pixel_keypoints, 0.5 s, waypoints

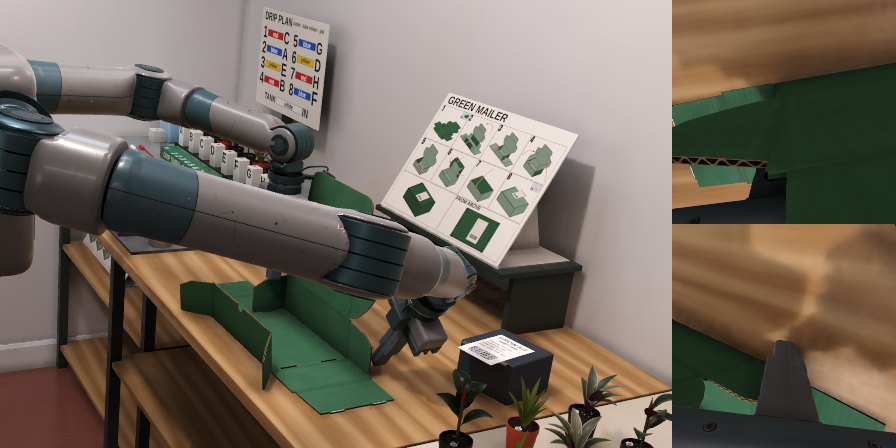R 77 234 1637, -38 60 70, 36 79 -49, 0. L -121 94 1816, -14 95 28, 49 31 -81, 0. Base. Camera 721, 11 -95 -29

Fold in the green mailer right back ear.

R573646503542693503546708503 L445499505440590503433583505
